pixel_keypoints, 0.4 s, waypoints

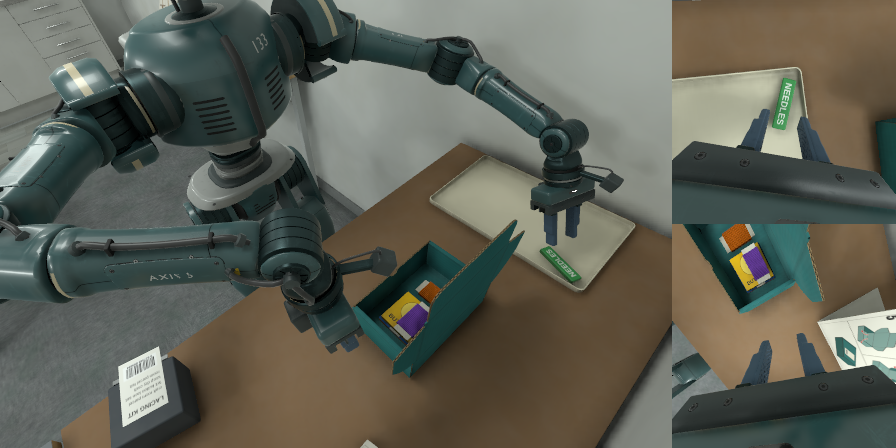R 10 152 488, 26 62 74, 42 62 -67, 36. L 479 24 720, 24 89 39, -93 33 -16, 40. Base. Camera 1459, -11 -66 -74

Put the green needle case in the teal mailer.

R481596500 L726440498713525499736510498 B500500500
